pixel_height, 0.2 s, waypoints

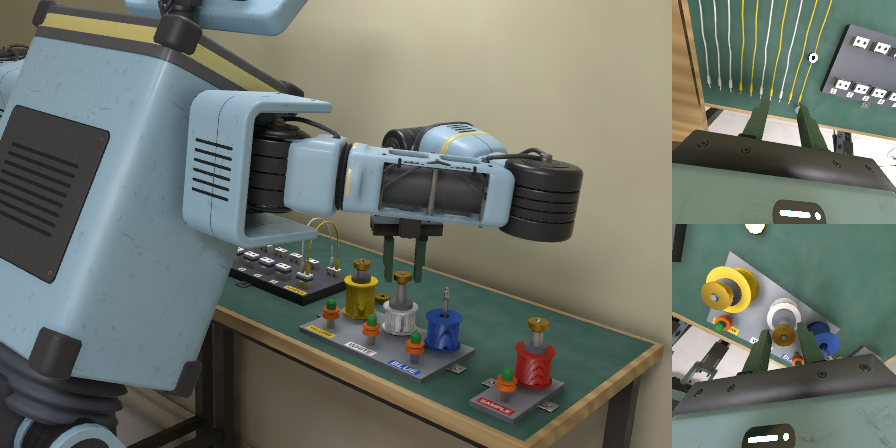R 127 493 1294, 0 100 1, 100 0 7, 37. L -318 444 1672, -1 100 0, 73 0 -68, 39. Base. Camera 605, 1 30 95, 100 -3 0

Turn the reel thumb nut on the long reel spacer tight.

R402273112500500500463 L171177161500500500500
